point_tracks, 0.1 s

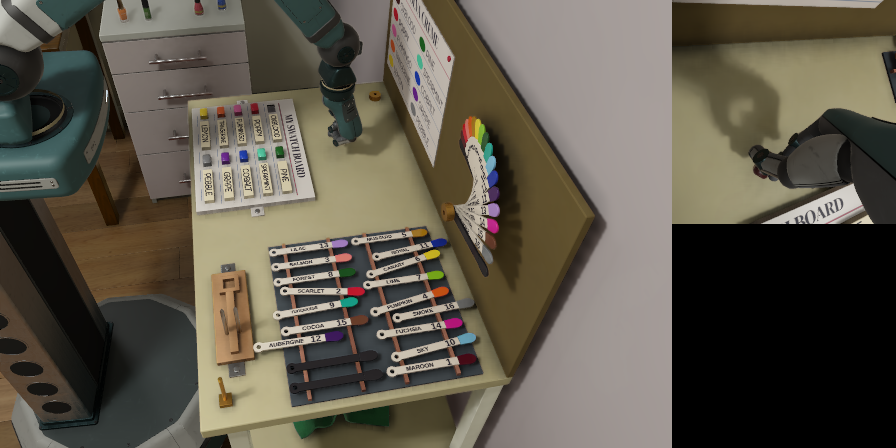R -13 -186 1230, -45 22 87, 56 82 9, 0, tips 50 50 116, 21 46 120, 6 40 64. Base. Camera 1633, 2 -67 -75
0: (355.9, 112.5, 1.125)
1: (325.9, 130.2, 1.229)
2: (331.3, 138.2, 1.230)
3: (0.050, 0.050, 0.116)
4: (0.021, 0.046, 0.120)
5: (0.006, 0.040, 0.064)
base: (0.000, 0.000, 0.000)

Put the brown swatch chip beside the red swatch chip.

0: (326.2, 101.3, 1.133)
1: (307.1, 116.0, 1.245)
2: (310.8, 124.6, 1.245)
3: (0.043, 0.051, 0.118)
4: (0.021, 0.047, 0.120)
